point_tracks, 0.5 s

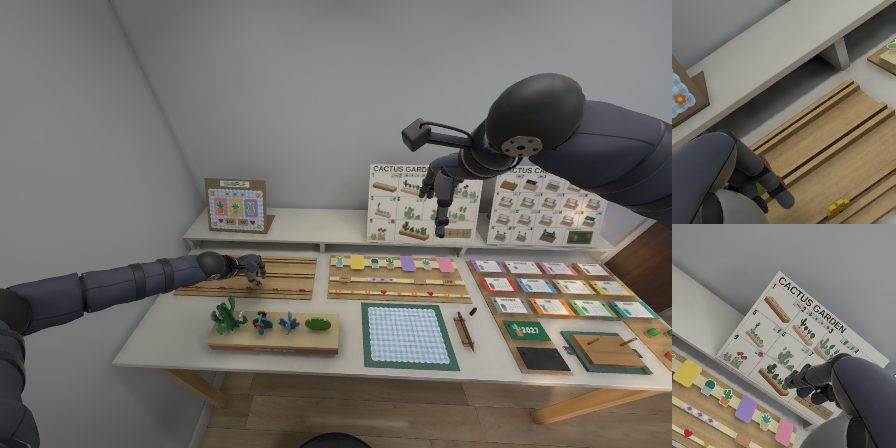R 183 -27 427, 0 75 66, 8 -66 75, 96, tips 15 -12 123, 21 106 124, 4 106 125, -13 107 122, -28 104 102. L -252 186 753, 18 77 62, -15 64 -75, 6, tips 15 -32 125, 16 -61 126, 7 -43 74, -10 -40 66, -22 -39 60. Base. Head 5 41. Camera 728, 0 -75 -66
0: (453.0, 147.7, 0.348)
1: (439.4, 229.6, 0.384)
2: (424.5, 192.2, 0.471)
3: (0.015, -0.012, 0.123)
4: (0.021, 0.106, 0.124)
5: (0.004, 0.106, 0.125)
6: (-0.013, 0.107, 0.122)
7: (-0.028, 0.104, 0.102)
10: (244.9, 254.2, 0.679)
11: (258.5, 281.6, 0.744)
12: (261.6, 275.3, 0.763)
13: (0.015, -0.032, 0.125)
14: (0.016, -0.061, 0.126)
15: (0.007, -0.043, 0.074)
16: (-0.010, -0.040, 0.066)
17: (-0.022, -0.039, 0.060)
base: (0.000, 0.000, 0.000)
head: (0.080, 0.719)

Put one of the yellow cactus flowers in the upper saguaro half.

0: (453.2, 147.6, 0.348)
1: (439.6, 229.5, 0.384)
2: (424.6, 192.1, 0.471)
10: (256.4, 260.8, 0.705)
11: (269.1, 286.0, 0.772)
12: (270.7, 279.9, 0.791)
13: (0.015, -0.032, 0.124)
14: (0.015, -0.061, 0.126)
17: (-0.021, -0.039, 0.060)
base: (0.000, 0.000, -0.001)
head: (0.082, 0.721)
